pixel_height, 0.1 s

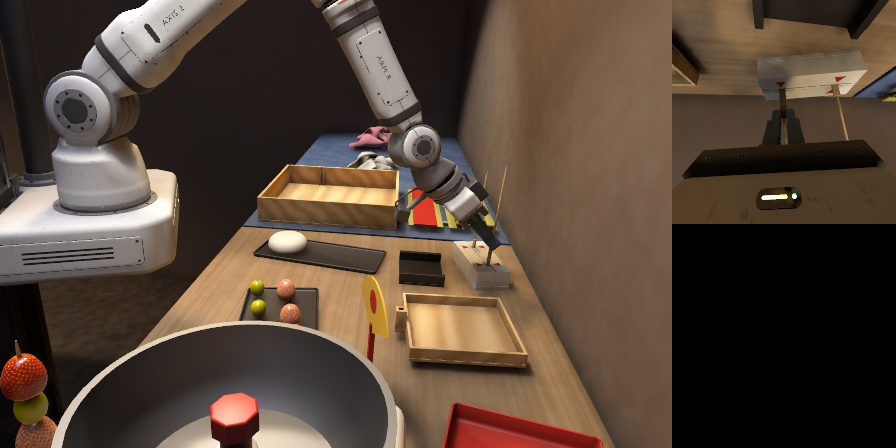R 281 328 819, 67 74 5, -8 0 100, 8. Camera 411, 1 35 94, 100 -3 0

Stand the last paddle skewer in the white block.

R489242078500500500492
